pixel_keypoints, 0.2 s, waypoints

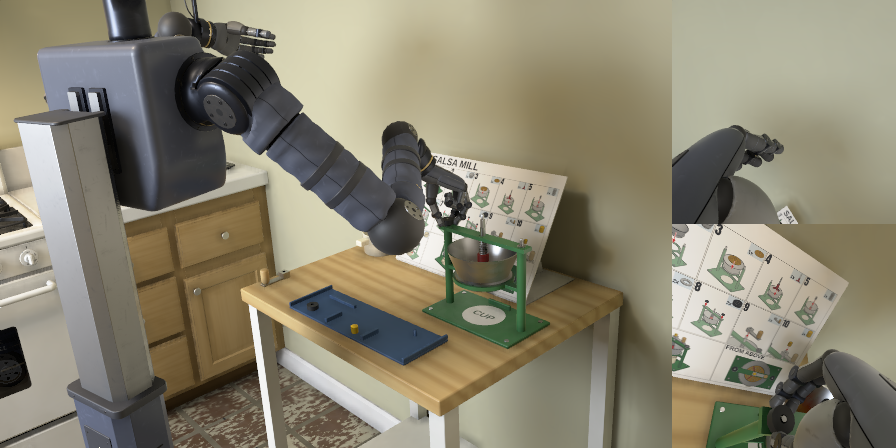R 242 -11 1450, 8 94 33, 96 -16 22, 17, tips 9 31 123, 24 62 125, 6 64 125, -9 41 58, -21 39 53. L -159 -439 1556, 99 10 3, 1 17 -98, 96, tips 15 12 123, 21 -106 124, 4 -106 125, -13 -107 122, -28 -104 102. Base. Camera 693, -8 -94 -33

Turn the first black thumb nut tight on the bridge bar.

R607412499604492501614490498t515528489i497487496m499487494r500500499l500501499 L381212499430216499434224499t500500500 B500500500
